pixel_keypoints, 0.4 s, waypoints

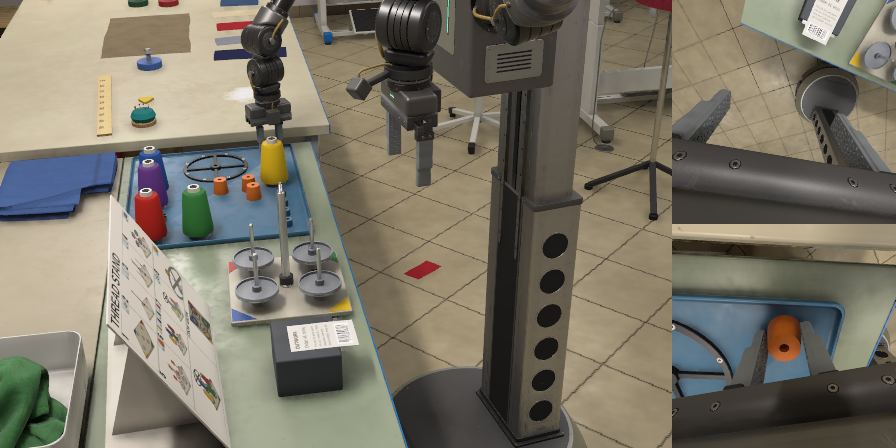R -171 -203 2445, 3 88 47, 91 -22 35, 36. L 107 -93 1389, 3 88 47, -29 -44 85, 110. Base. Camera 984, -3 -88 -47

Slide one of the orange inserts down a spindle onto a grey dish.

R430317499430383501437380496 L571291500 B500500500
